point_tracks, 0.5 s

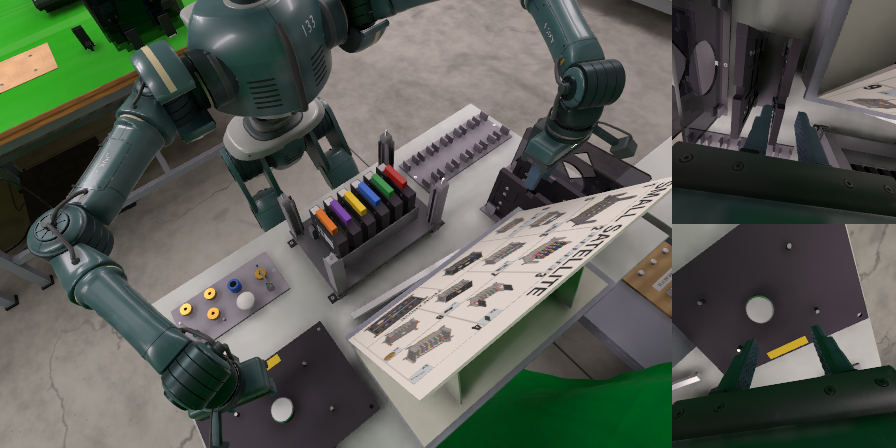R -143 290 610, 11 53 84, -93 34 -9, 62. L 385 -88 693, 10 53 84, -81 53 -23, 28. Base. Camera 763, -11 -53 -84
0: (223.3, 385.1, 0.509)
1: (273.1, 386.4, 0.614)
2: (226.1, 405.4, 0.606)
10: (564.1, 129.9, 0.591)
11: (528.6, 183.0, 0.687)
12: (545.7, 170.4, 0.698)
base: (0.000, 0.000, 0.000)

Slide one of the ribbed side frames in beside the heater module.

0: (223.2, 385.1, 0.509)
1: (273.1, 386.4, 0.614)
2: (226.1, 405.5, 0.606)
10: (560.6, 139.3, 0.609)
11: (526.8, 189.9, 0.705)
12: (543.6, 177.4, 0.715)
